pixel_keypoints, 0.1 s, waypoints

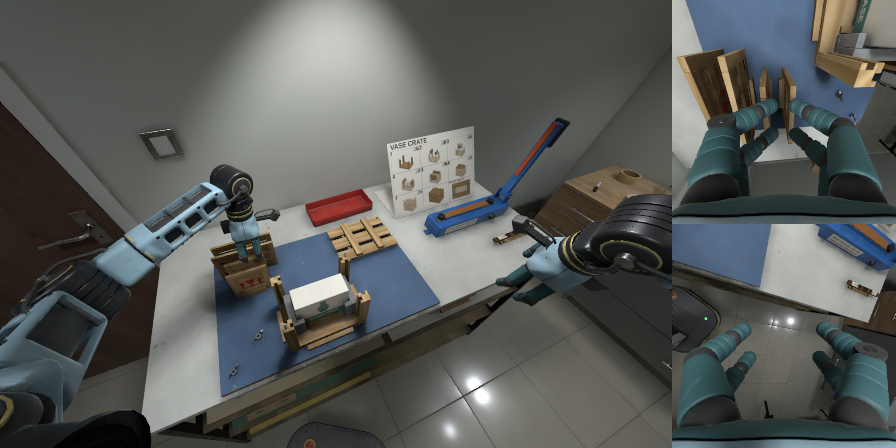R 363 97 462, 13 39 91, 76 -63 16, 67, tips 18 -42 131, 19 41 131, -19 42 131, -19 -41 131. L -232 82 659, -3 78 63, 37 59 -72, 10, tips 19 13 130, 19 -14 130, -19 -14 130, -19 14 130. Base. Camera 712, 0 -69 -72

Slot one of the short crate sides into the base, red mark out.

R734549501671597499700549503t500500500i500501500m500501500r500499500 L410497537413551536412535540t500502500i500500501m500500501r500500501 B500500501
